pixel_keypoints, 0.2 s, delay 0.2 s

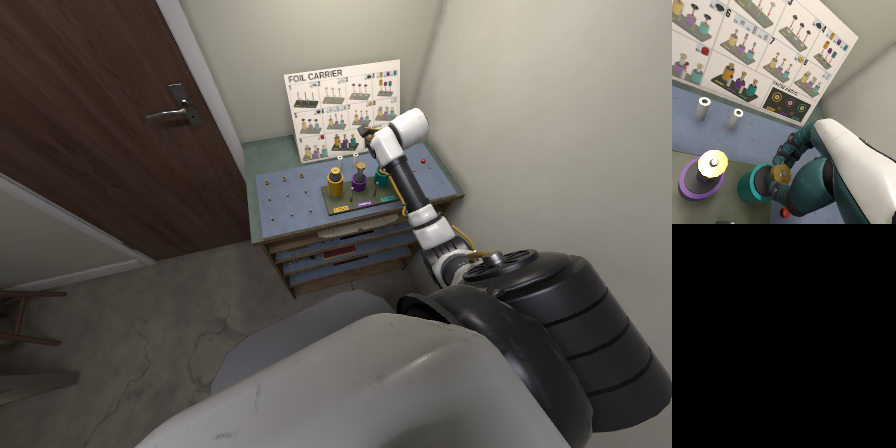R 159 -207 748, -1 51 86, 10 -86 51, 19, tips 15 29 124, 24 61 126, 6 65 126, -10 43 56, -22 42 51. Base. Camera 672, 0 -52 -86

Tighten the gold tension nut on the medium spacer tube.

R556355501553413494544394506t500490500i500515499m500510499r500497504l501499503 B500500500
